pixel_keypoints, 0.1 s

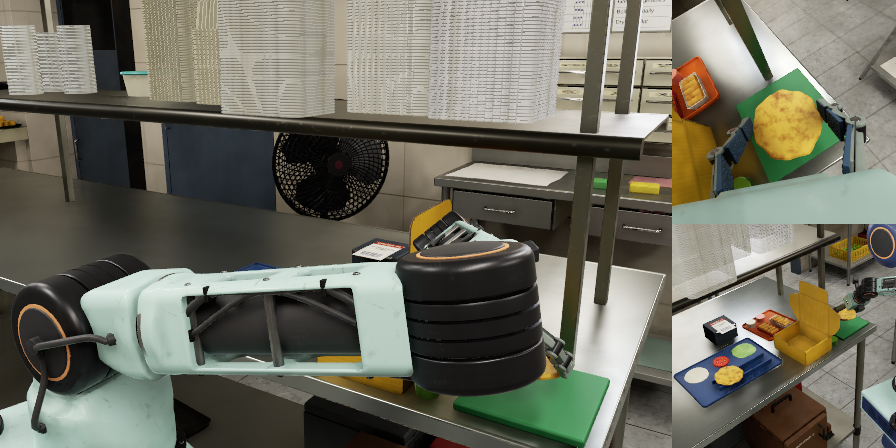R 289 191 939, 54 58 61, 62 21 -75, 107. Base. Camera 532, -1 -96 -27

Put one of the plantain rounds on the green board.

R667645520664682515732726521 B500500500
